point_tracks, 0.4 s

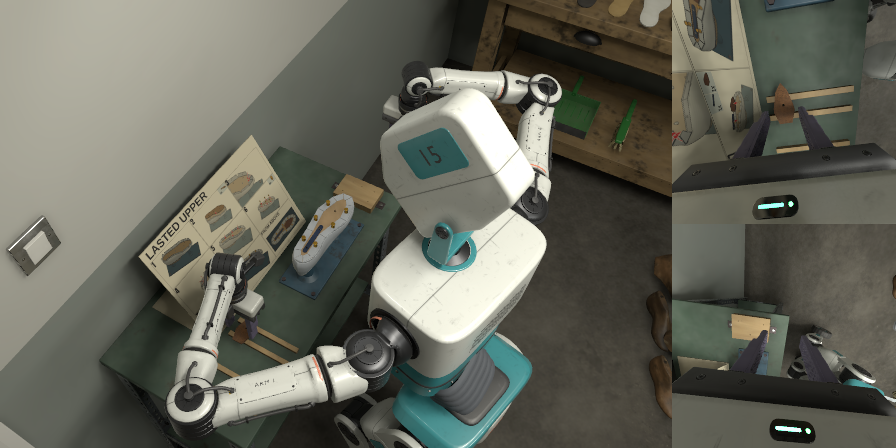R 177 -177 1583, -2 58 81, 87 41 -28, 60. L -225 244 1447, -1 59 81, 88 39 -28, 54. Base. Camera 1359, 1 -59 -81
0: (408.5, 121.7, 1.486)
1: (389.4, 149.1, 1.595)
2: (417.1, 160.8, 1.572)
10: (234.3, 301.0, 1.350)
11: (253.5, 332.5, 1.437)
12: (227.6, 318.8, 1.457)
base: (0.000, 0.000, 0.000)

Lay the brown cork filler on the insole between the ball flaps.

10: (235.1, 302.7, 1.357)
11: (254.1, 334.0, 1.444)
12: (228.3, 320.3, 1.464)
